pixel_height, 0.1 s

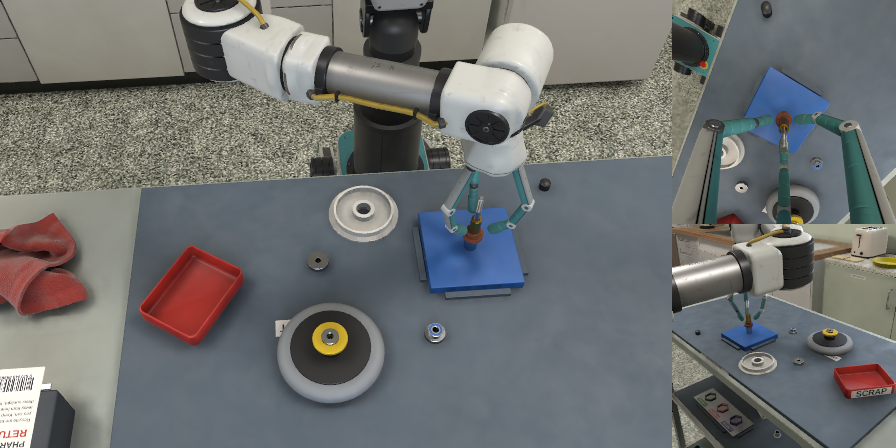R 190 833 605, 0 100 0, 6 0 -100, 36, tips 0 -25 199, 21 12 199, -21 12 199. Camera 928, -1 81 59, 100 2 0

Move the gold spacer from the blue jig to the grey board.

R475220095500500500493t500504500i496498500m504498500
